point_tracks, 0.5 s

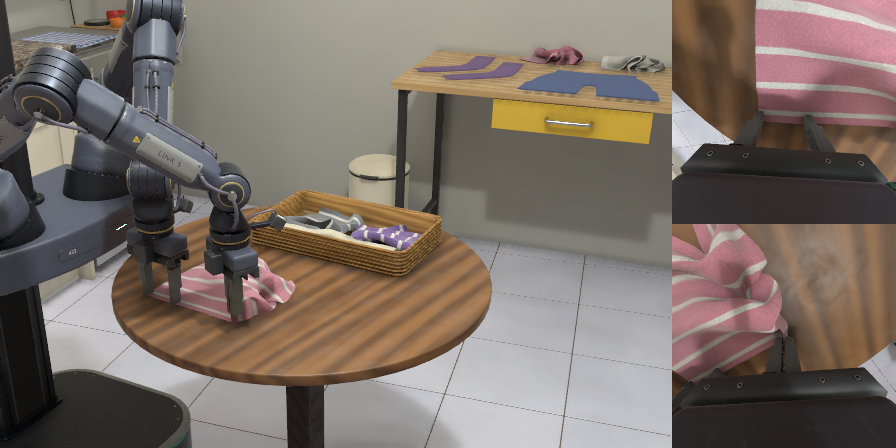R -178 145 1451, 1 92 39, 55 32 -77, 2. L -325 127 1543, 0 92 39, 84 21 -51, 58. Camera 731, 0 -92 -39
0: (230.0, 242.9, 1.405)
1: (231.0, 302.9, 1.460)
2: (236.7, 307.9, 1.443)
10: (155.1, 231.9, 1.496)
11: (176.1, 296.3, 1.523)
12: (145.5, 285.7, 1.563)

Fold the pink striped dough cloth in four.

0: (230.2, 243.0, 1.405)
1: (231.4, 303.2, 1.459)
2: (236.5, 307.7, 1.444)
10: (157.9, 233.9, 1.495)
11: (175.1, 296.9, 1.526)
12: (152.3, 289.2, 1.555)
